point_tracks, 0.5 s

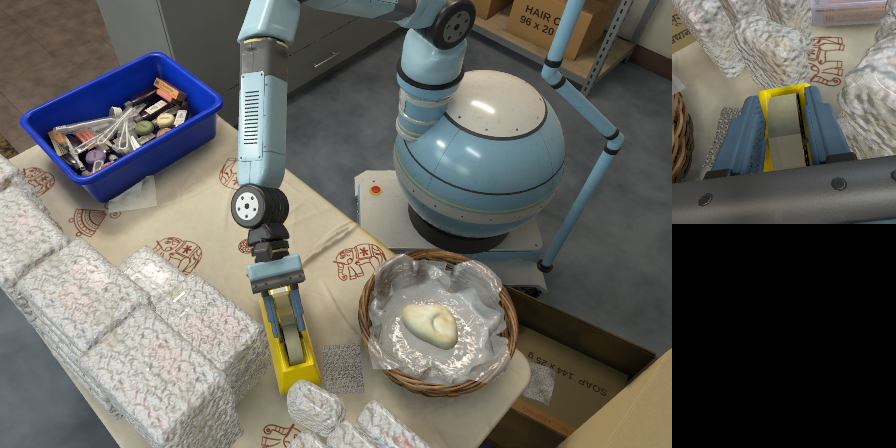R -84 183 958, 24 96 -14, -96 22 -18, 34. Camera 1003, 1 -61 -79
0: (272.1, 260.9, 0.975)
1: (302.2, 322.9, 0.963)
2: (272.4, 330.5, 0.953)

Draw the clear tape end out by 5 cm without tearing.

0: (267.3, 240.2, 1.000)
1: (295.5, 300.0, 1.006)
2: (266.9, 307.0, 0.996)
